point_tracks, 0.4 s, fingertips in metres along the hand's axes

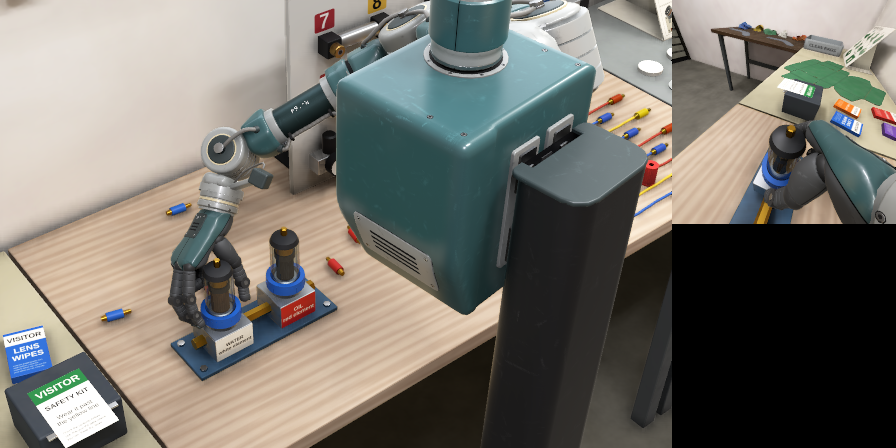R -169 119 1528, 29 91 29, -77 40 -50, 68, tips 15 5 125, 24 89 126, 6 89 125, -10 40 66, -21 39 59. Base. Camera 1136, 1 -78 -63
0: (191.6, 229.5, 1.493)
1: (243.4, 291.2, 1.550)
2: (193.5, 318.0, 1.506)
3 thumb: (0.015, 0.005, 0.125)
4 index: (0.024, 0.089, 0.126)
5 middle: (0.006, 0.089, 0.125)
6 ring: (-0.010, 0.040, 0.066)
7 little: (-0.021, 0.039, 0.059)
base: (0.000, 0.000, 0.000)

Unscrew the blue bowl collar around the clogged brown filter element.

0: (191.6, 232.0, 1.497)
1: (243.0, 293.7, 1.553)
2: (193.8, 320.2, 1.510)
4 index: (0.024, 0.088, 0.126)
6 ring: (-0.010, 0.040, 0.067)
7 little: (-0.022, 0.039, 0.059)
